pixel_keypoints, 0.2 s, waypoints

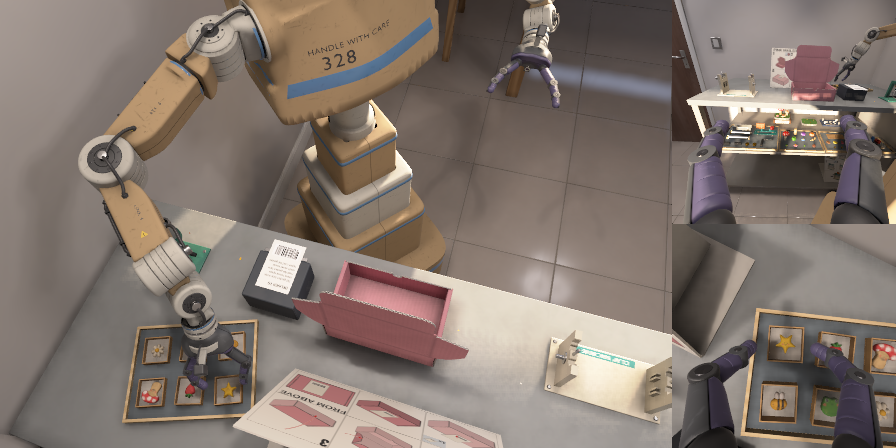R -222 308 990, 13 81 57, -99 13 3, 63, tips 0 -40 146, 0 39 147. L 432 -297 1160, -31 88 -37, -95 -27 15, 126, tips 0 75 146, 0 -74 147. Base. Camera 1060, -9 -48 -87

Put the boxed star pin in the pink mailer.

R373676521410733519367740520t500500500i500500500 L694248500 B500500500
